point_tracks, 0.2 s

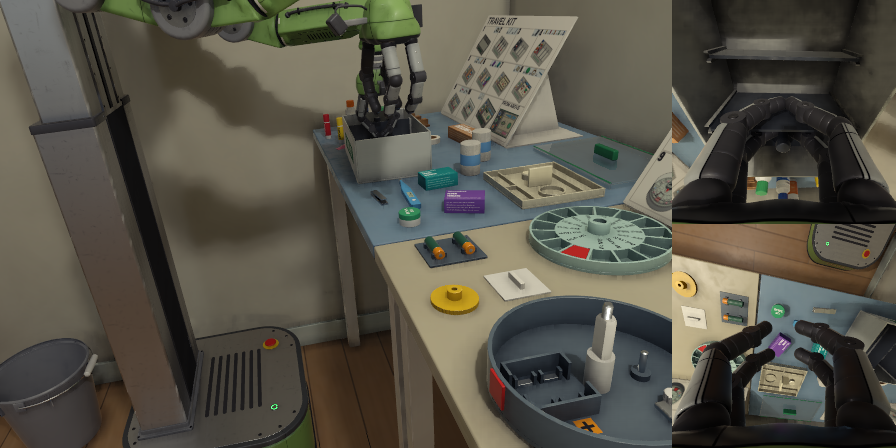R 86 -182 741, 11 90 42, -37 -35 86, 24, tips 18 -20 147, 18 20 147, -18 20 147, -18 -19 146. L 100 -221 1144, 8 84 54, -99 12 -4, 0, tips 19 8 146, 18 -5 146, -18 -12 146, -18 11 146. Base. Camera 1147, -11 -90 -41
0: (386.8, 18.2, 0.691)
1: (398.9, 105.4, 0.722)
2: (385.1, 101.3, 0.760)
3: (0.018, -0.020, 0.147)
4: (0.018, 0.020, 0.147)
5: (-0.018, 0.020, 0.147)
6: (-0.018, -0.019, 0.146)
10: (375.8, 77.9, 1.079)
11: (373.6, 129.4, 1.143)
12: (382.0, 128.4, 1.144)
13: (0.019, 0.008, 0.146)
14: (0.018, -0.005, 0.146)
15: (-0.018, -0.012, 0.146)
16: (-0.018, 0.011, 0.146)
base: (0.000, 0.000, 0.000)

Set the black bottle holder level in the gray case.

0: (386.6, 18.2, 0.690)
1: (398.8, 105.5, 0.721)
2: (384.9, 101.3, 0.760)
3: (0.018, -0.021, 0.146)
6: (-0.018, -0.020, 0.146)
10: (375.6, 81.6, 1.082)
11: (373.7, 132.8, 1.147)
12: (382.1, 131.8, 1.147)
13: (0.019, 0.006, 0.145)
14: (0.018, -0.002, 0.144)
15: (-0.018, 0.002, 0.140)
16: (-0.018, -0.004, 0.140)
